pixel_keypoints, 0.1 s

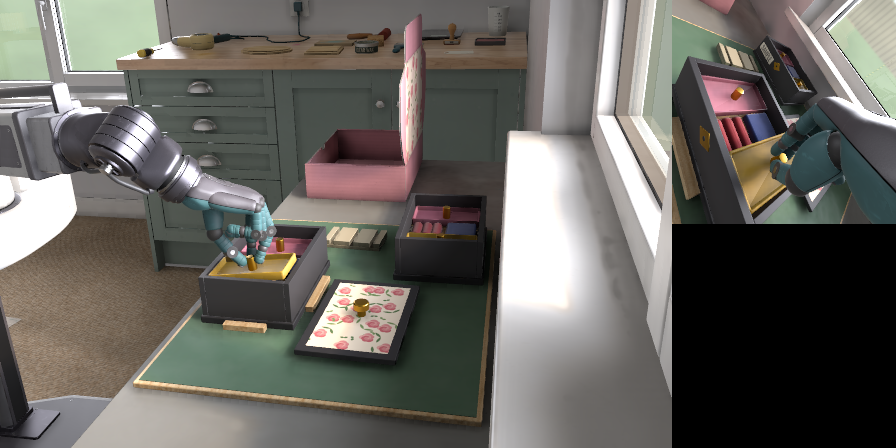R -123 43 978, 21 92 33, 91 -31 28, 5, tips 14 37 121, 23 54 121, 6 60 123, -8 29 69, -17 31 62. Base. Camera 502, -4 -92 -38

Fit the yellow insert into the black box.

R399431496407555501420551500t500504499i499499499m501496499r500500499l501500501 B500500500
